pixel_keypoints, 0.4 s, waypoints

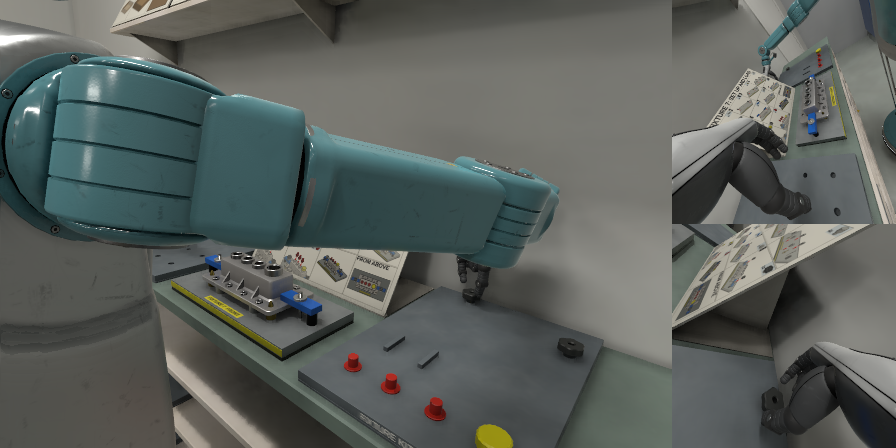R 266 116 762, -4 97 25, -16 -26 95, 28, tips 15 16 125, 15 76 125, 6 44 75. L -414 -96 890, -4 97 25, -99 -7 11, 65, tips 15 -7 125, 21 -87 125, 4 -87 125. Base. Camera 355, 4 -97 -25

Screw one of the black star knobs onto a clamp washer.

R641498505640593508628580500t500501500i500500500m500500500 L316357500304435499336438500t500500500i500499500m500500500 B500500500
